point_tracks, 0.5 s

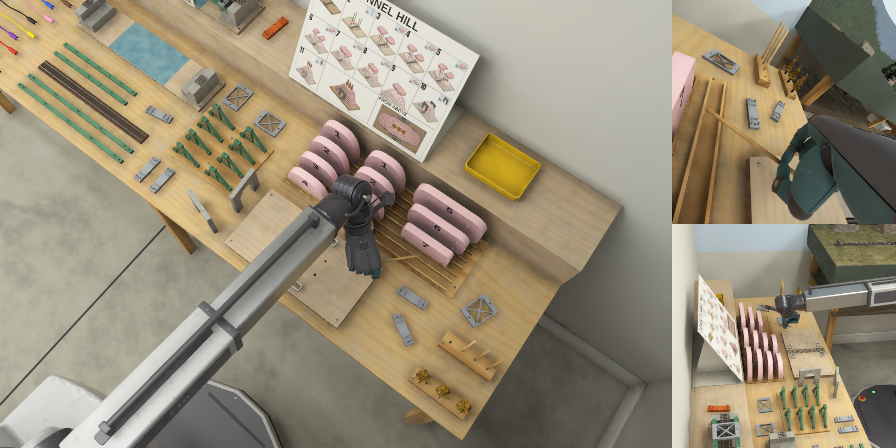R 78 100 1401, -1 36 93, 27 90 -34, 0, tips 18 39 104, 20 53 103, 7 32 70, -8 28 66, -17 30 58. Base. Camera 1386, 0 -36 -93
0: (370.2, 248.4, 1.289)
1: (365.8, 260.3, 1.405)
2: (368.2, 267.9, 1.398)
3: (0.018, 0.039, 0.104)
4: (0.020, 0.053, 0.103)
5: (0.007, 0.032, 0.070)
6: (-0.008, 0.028, 0.066)
7: (-0.017, 0.030, 0.058)
base: (0.000, 0.000, 0.000)

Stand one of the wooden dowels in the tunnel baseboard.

0: (365.5, 234.6, 1.253)
1: (359.9, 254.1, 1.363)
2: (364.6, 260.8, 1.355)
3: (0.018, 0.045, 0.101)
4: (0.021, 0.049, 0.100)
6: (-0.008, 0.029, 0.063)
7: (-0.016, 0.031, 0.060)
